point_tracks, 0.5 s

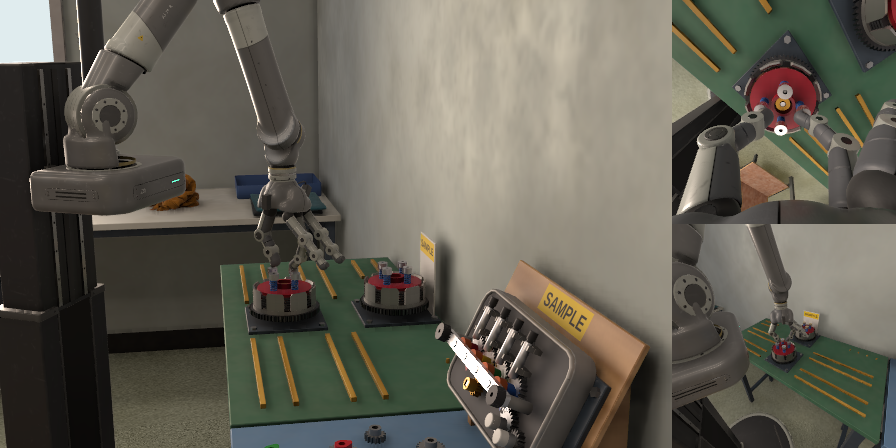R -112 76 1744, 1 98 22, 83 11 -55, 27, tips 0 -27 176, 30 124 158, 0 24 178, -30 125 157. Base. Camera 594, -1 -98 -22
0: (282.2, 203.8, 1.718)
1: (275.2, 256.1, 1.757)
2: (292.3, 259.0, 1.731)
3: (0.000, -0.027, 0.176)
4: (0.030, 0.124, 0.158)
5: (0.000, 0.024, 0.178)
6: (-0.030, 0.125, 0.157)
base: (0.000, 0.000, 0.000)

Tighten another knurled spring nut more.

0: (276.1, 205.5, 1.702)
1: (267.6, 261.3, 1.716)
2: (286.9, 258.2, 1.740)
4: (0.030, 0.125, 0.157)
6: (-0.030, 0.124, 0.157)
